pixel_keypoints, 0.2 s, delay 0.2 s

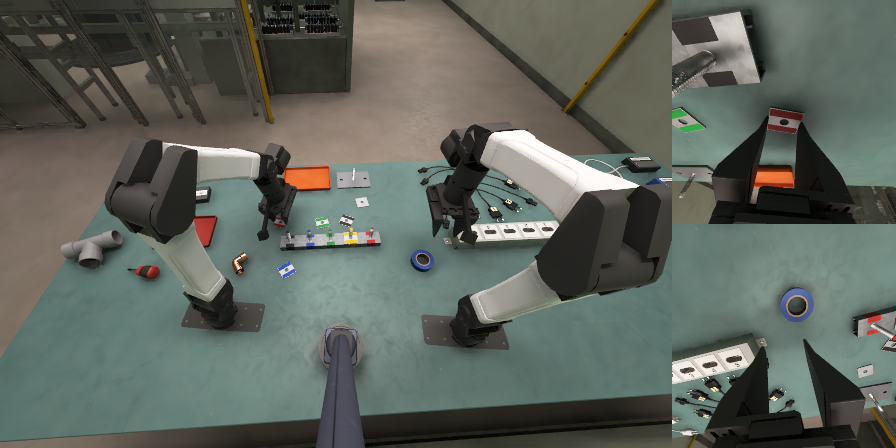R 278 24 613, -1 58 82, -100 -2 0, 49. L -180 -10 771, 7 36 93, -97 -21 15, 39. Camera 1435, 0 -58 -81

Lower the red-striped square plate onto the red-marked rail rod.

R628467500619513500595512500 L433450424436481429452485434
